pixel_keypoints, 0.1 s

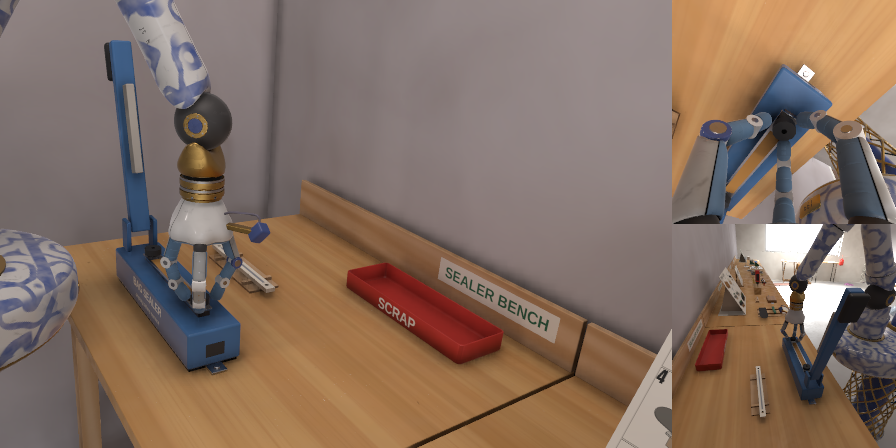R -196 102 860, -9 94 33, -76 15 -63, 34, tips 0 -25 146, 22 13 147, -21 12 146. Base. Camera 490, 9 -94 -33

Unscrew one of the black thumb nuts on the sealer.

R366487499378599497350610502t500504500i496497500m504498500 B500500500
